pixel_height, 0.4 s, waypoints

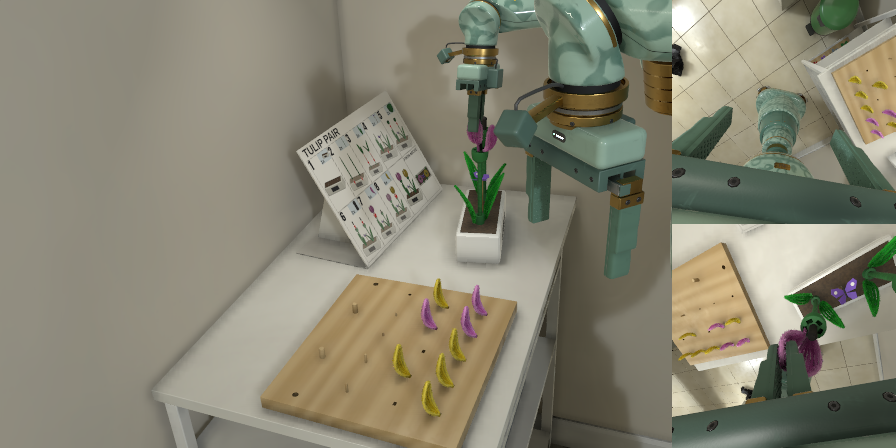R 229 509 1326, -11 97 -20, 52 23 82, 7. L 197 346 587, 0 100 0, -33 0 94, 110. Base. Camera 817, -5 47 88, 100 10 0

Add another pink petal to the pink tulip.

R474128301500500500497 L574234471
